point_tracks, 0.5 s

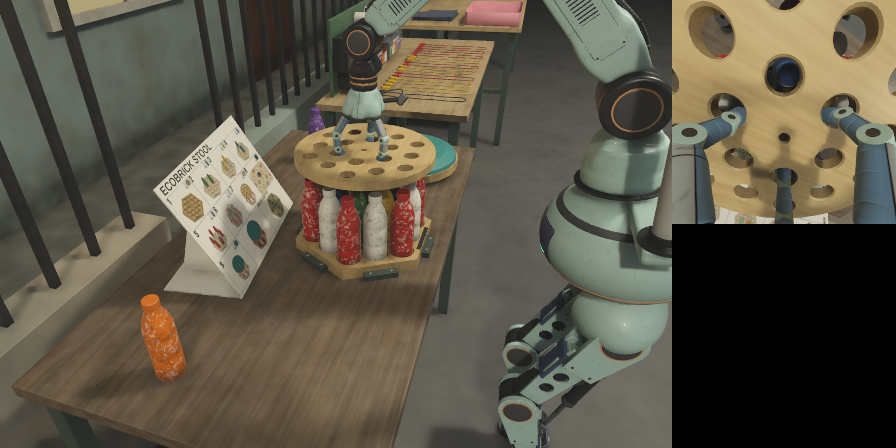R 65 -172 1161, 3 84 54, -33 52 -79, 87, tips 0 -53 146, 45 26 146, -43 25 147. Base. Camera 724, -4 -84 -54
0: (362.6, 99.5, 1.096)
1: (369.0, 140.5, 1.203)
2: (355.8, 159.0, 1.120)
3: (0.000, -0.053, 0.146)
4: (0.045, 0.026, 0.146)
5: (-0.043, 0.025, 0.147)
base: (0.000, 0.000, 0.000)

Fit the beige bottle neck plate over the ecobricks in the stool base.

0: (362.6, 99.7, 1.091)
1: (368.1, 142.3, 1.192)
2: (356.8, 158.1, 1.120)
3: (0.000, -0.017, 0.138)
4: (-0.001, 0.000, 0.127)
5: (0.002, 0.001, 0.128)
